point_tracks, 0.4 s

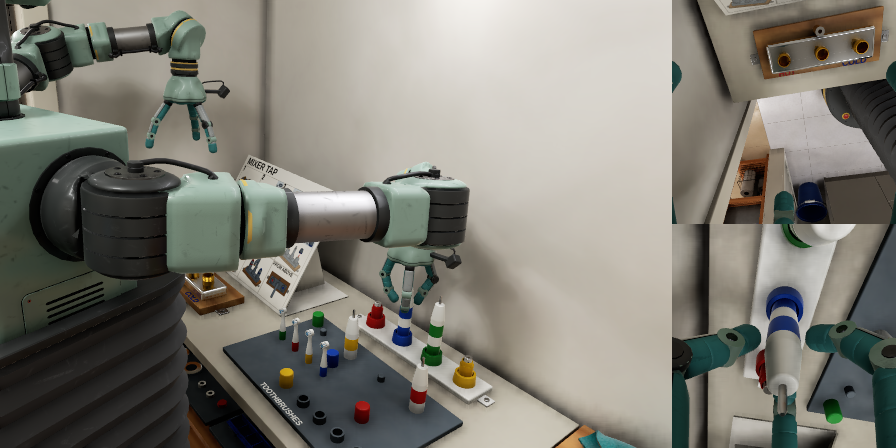R 139 153 1049, -6 94 34, -93 7 -35, 35, tips 0 -27 145, 22 13 145, -21 13 145. L -348 -192 1219, -7 94 34, 85 23 -47, 142, tips 0 82 147, 71 -41 147, -71 -41 147. Base. Camera 593, 7 -94 -34
0: (411.2, 244.1, 1.008)
1: (416.5, 297.8, 1.059)
2: (392.1, 301.0, 1.039)
3: (0.000, -0.027, 0.145)
4: (0.022, 0.013, 0.145)
5: (-0.021, 0.013, 0.145)
10: (184.0, 87.6, 1.179)
11: (211.3, 146.1, 1.181)
12: (161.3, 135.3, 1.258)
13: (0.000, 0.082, 0.147)
14: (0.071, -0.041, 0.147)
15: (-0.071, -0.041, 0.147)
base: (0.000, 0.000, 0.000)

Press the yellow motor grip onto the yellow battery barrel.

0: (407.1, 208.5, 0.971)
1: (415.9, 265.5, 1.025)
2: (384.2, 269.1, 1.000)
3: (0.000, -0.033, 0.146)
4: (0.029, 0.016, 0.146)
5: (-0.028, 0.017, 0.147)
10: (183.8, 87.6, 1.179)
11: (211.1, 146.1, 1.181)
12: (161.1, 135.3, 1.257)
